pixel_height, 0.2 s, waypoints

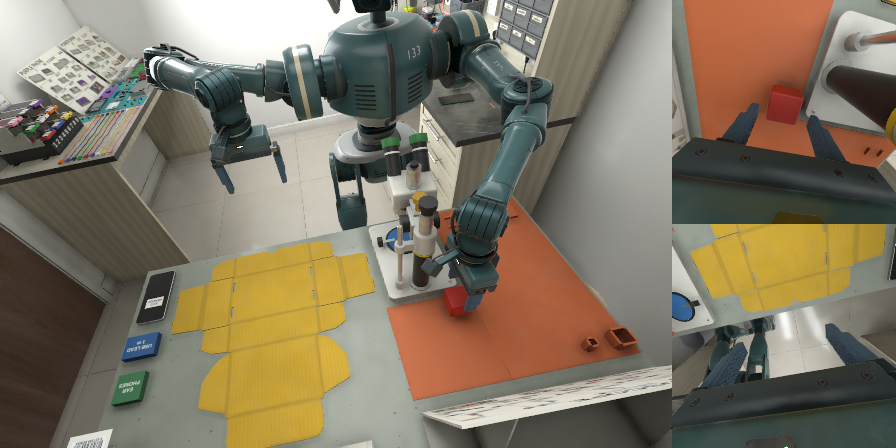R -238 421 547, 0 100 0, -99 0 -15, 110. L 177 590 339, 0 100 0, -15 0 99, 68. Base. Camera 667, -10 73 68, 99 14 0

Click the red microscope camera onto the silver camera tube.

R256181246 L460290070500500500500
